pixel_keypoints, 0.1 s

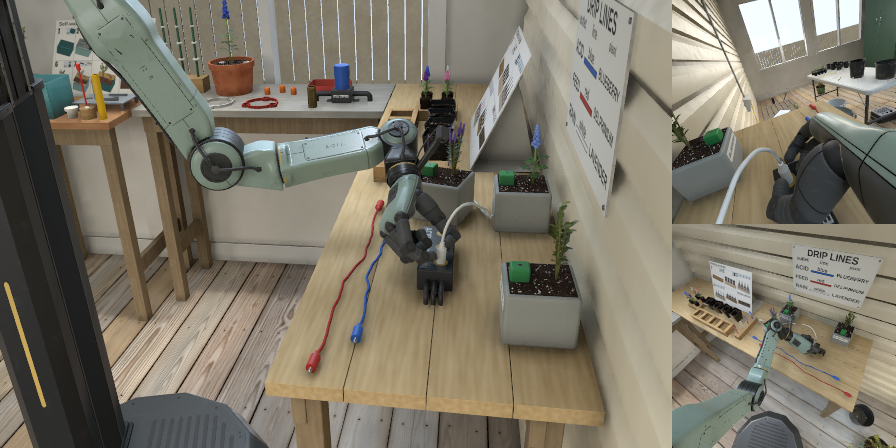R 180 56 1080, 59 78 -20, -68 35 -64, 16, tips 22 32 129, 23 80 130, 8 53 87, -14 48 78. Base. Camera 1385, -5 -90 -43

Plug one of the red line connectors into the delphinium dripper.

R562465500610543499600553502t500500500i500500500m500500503r500500501 B500500500
